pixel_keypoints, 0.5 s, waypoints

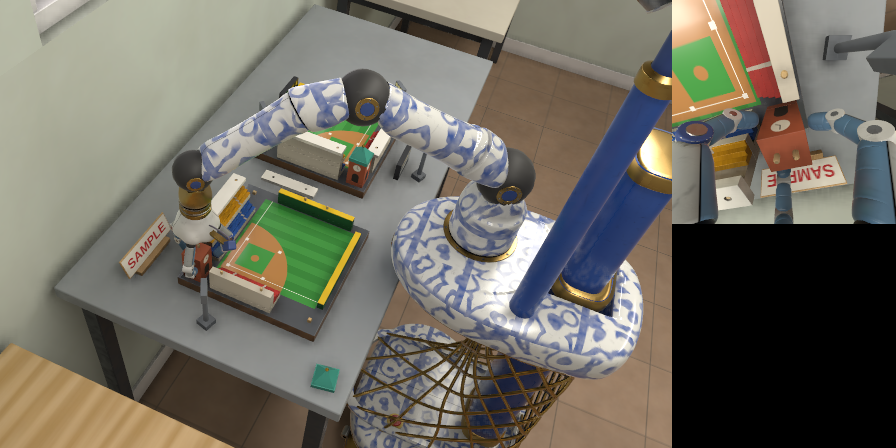R -286 69 1290, -13 65 75, -92 20 -34, 60, tips 0 -40 142, 33 18 138, -32 18 140. Base. Camera 1934, 12 -66 -74

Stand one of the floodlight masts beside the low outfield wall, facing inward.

R359478483377531482346541486t500512492i492497494m507497493 B500500499
